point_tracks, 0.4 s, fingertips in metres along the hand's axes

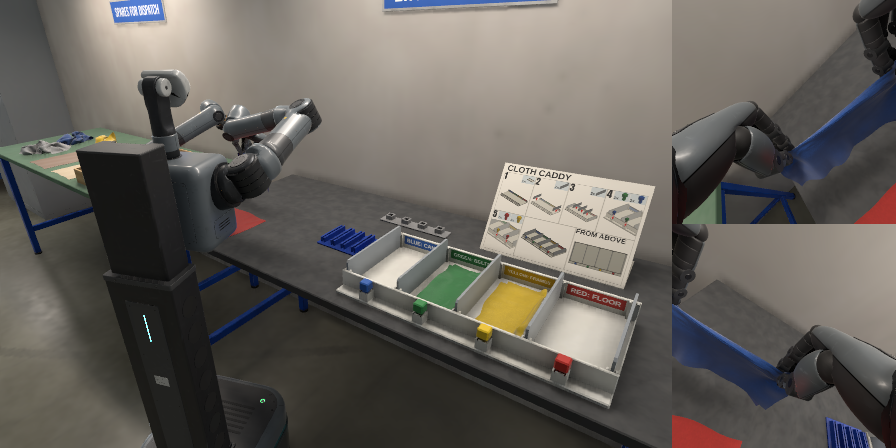R -276 -247 1742, 4 91 42, 76 -30 57, 0, tips 14 44 122, 24 54 126, 6 58 124, -13 50 121. L -395 -303 1868, 4 90 43, -78 30 -55, 0, tips 15 -41 122, 24 -53 126, 6 -58 123, -13 -48 121. Base. Camera 728, -4 -90 -43
0: (262.1, 130.6, 1.692)
1: (263.3, 161.3, 1.737)
2: (267.6, 160.2, 1.748)
3 thumb: (0.014, 0.044, 0.122)
4 index: (0.024, 0.054, 0.126)
5 middle: (0.006, 0.058, 0.124)
6 ring: (-0.013, 0.050, 0.121)
10: (238.2, 123.5, 1.816)
11: (239.9, 152.2, 1.862)
12: (244.1, 151.2, 1.873)
13 thumb: (0.015, -0.041, 0.122)
14 index: (0.024, -0.053, 0.126)
15 middle: (0.006, -0.058, 0.123)
16 ring: (-0.013, -0.048, 0.121)
base: (0.000, 0.000, 0.000)

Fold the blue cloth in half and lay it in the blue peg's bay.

0: (254.9, 128.3, 1.663)
1: (256.4, 159.6, 1.708)
2: (261.0, 158.5, 1.719)
3 thumb: (0.022, 0.072, 0.107)
4 index: (0.022, 0.030, 0.115)
5 middle: (0.006, 0.050, 0.120)
10: (233.4, 120.9, 1.795)
11: (235.1, 149.9, 1.841)
12: (239.5, 149.0, 1.851)
13 thumb: (0.021, -0.070, 0.106)
14 index: (0.022, -0.029, 0.114)
15 middle: (0.006, -0.051, 0.120)
